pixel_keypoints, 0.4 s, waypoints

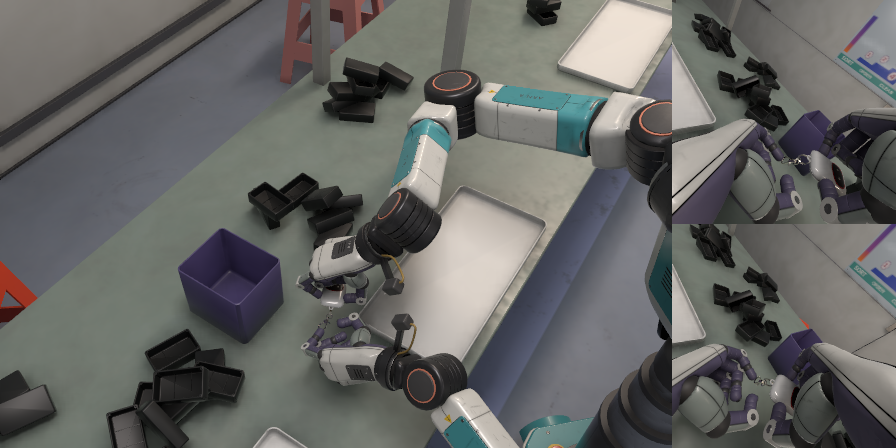R -4 123 1078, 0 67 74, -99 -12 11, 13, tips 17 25 105, 18 72 104, 7 33 70, -8 28 65, -16 31 57. L -11 166 1086, -26 -45 85, 91 -40 7, 7, tips 17 -29 104, 18 -67 105, 7 -36 86, -9 -32 79, -18 -32 70. Camera 1020, 0 -67 -74

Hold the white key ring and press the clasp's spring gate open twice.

R496541500503612501491610499t500508497i501491497m500500500r500500499l501500501 L512724494501648495483660495t500501500i500500500m500500500r500500499l500500500
